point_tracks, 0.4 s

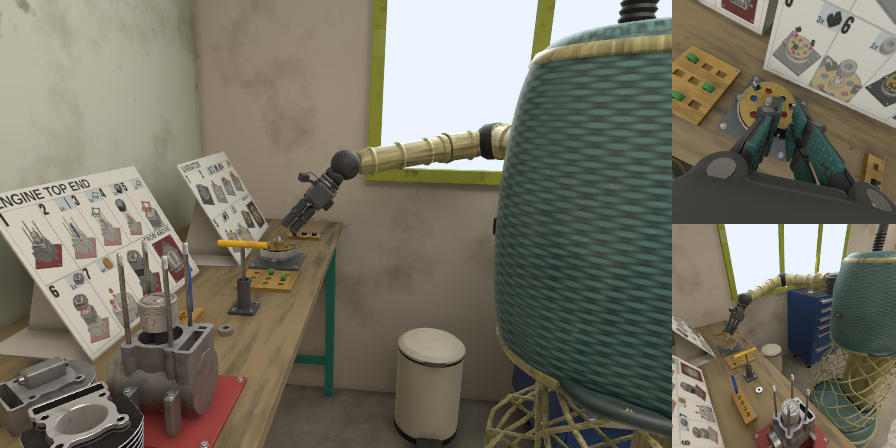R -129 -2 1274, -68 73 10, -12 -24 96, 16. Base. Camera 422, 2 -97 -24
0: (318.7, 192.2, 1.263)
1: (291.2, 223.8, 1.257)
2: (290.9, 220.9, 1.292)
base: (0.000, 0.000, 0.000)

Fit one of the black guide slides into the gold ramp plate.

0: (319.3, 196.7, 1.214)
1: (290.0, 227.7, 1.228)
2: (292.1, 225.2, 1.256)
base: (0.000, 0.000, 0.001)
